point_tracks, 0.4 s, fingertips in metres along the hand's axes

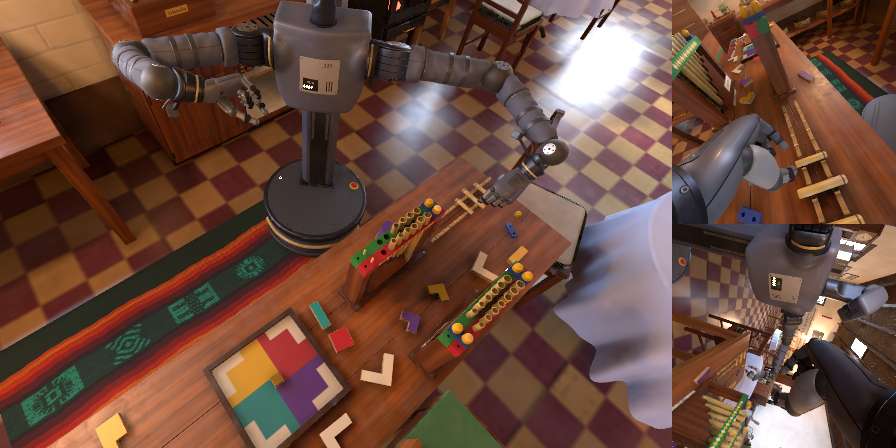R -189 -266 870, 78 58 23, 42 -76 49, 14, tips 15 27 124, 15 67 125, 6 43 74, -10 40 66, -21 39 60. L 472 -88 1123, -23 30 93, 71 -60 37, 15, tips 14 -26 125, 15 -69 125, 6 -43 74, -10 -40 66, -22 -39 60. Base. Camera 1730, 8 -53 -84
0: (215.9, 81.6, 0.843)
1: (254.2, 118.8, 0.862)
2: (261.4, 110.4, 0.879)
3 thumb: (0.015, 0.027, 0.124)
4 index: (0.015, 0.067, 0.125)
5 middle: (0.006, 0.043, 0.074)
6 ring: (-0.010, 0.040, 0.066)
7 little: (-0.021, 0.039, 0.060)
10: (509.8, 179.5, 1.012)
11: (487.0, 192.0, 1.130)
12: (480.8, 198.4, 1.117)
13 thumb: (0.014, -0.026, 0.125)
14 index: (0.015, -0.069, 0.125)
15 middle: (0.006, -0.043, 0.074)
16 ring: (-0.010, -0.040, 0.066)
17 little: (-0.022, -0.039, 0.060)
base: (0.000, 0.000, 0.000)

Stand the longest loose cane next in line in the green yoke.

0: (215.7, 81.9, 0.843)
1: (254.0, 119.0, 0.862)
2: (261.3, 110.6, 0.879)
3 thumb: (0.015, 0.026, 0.124)
5 middle: (0.006, 0.044, 0.074)
7 little: (-0.021, 0.039, 0.059)
10: (517.4, 184.8, 1.063)
11: (491.0, 193.0, 1.180)
12: (484.7, 198.2, 1.166)
13 thumb: (0.015, -0.025, 0.125)
17 little: (-0.021, -0.039, 0.060)
